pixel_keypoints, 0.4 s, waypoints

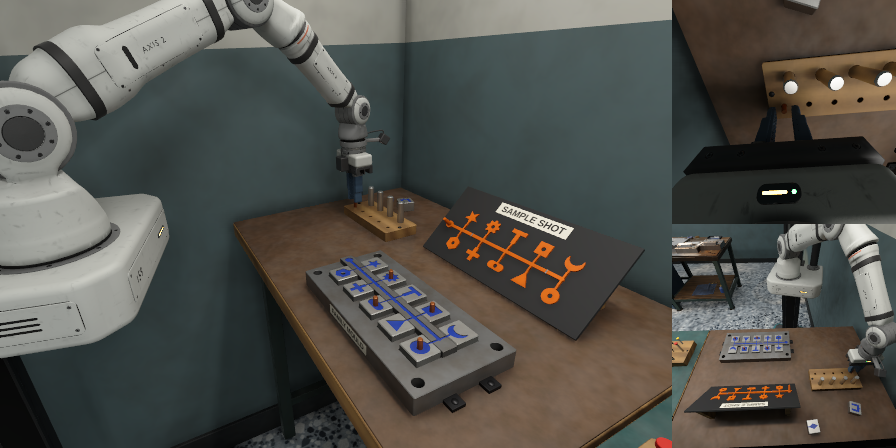R 51 -75 1038, 5 92 40, 44 34 -83, 21. Base. Camera 400, -4 -92 -40

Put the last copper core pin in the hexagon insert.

R517397504516461495519464512 B499500500
